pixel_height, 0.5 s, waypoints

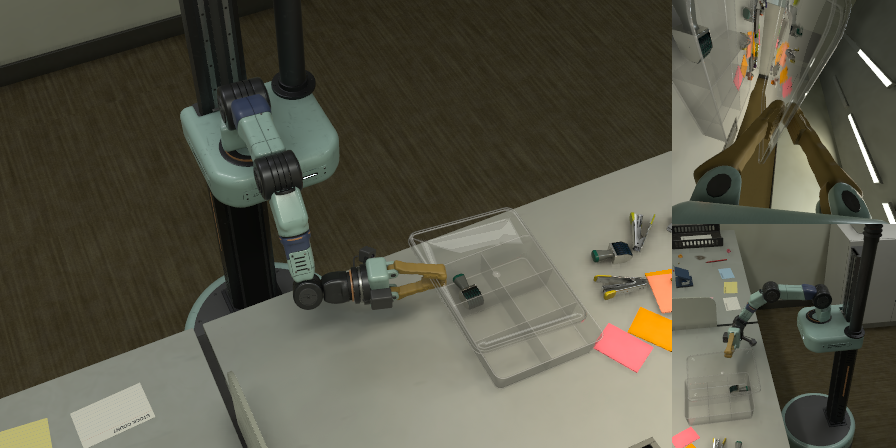R 140 1320 985, 99 -3 10, -3 -100 0, 2. Camera 1463, -2 77 64, 100 3 0

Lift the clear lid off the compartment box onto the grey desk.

R384288141501515505498
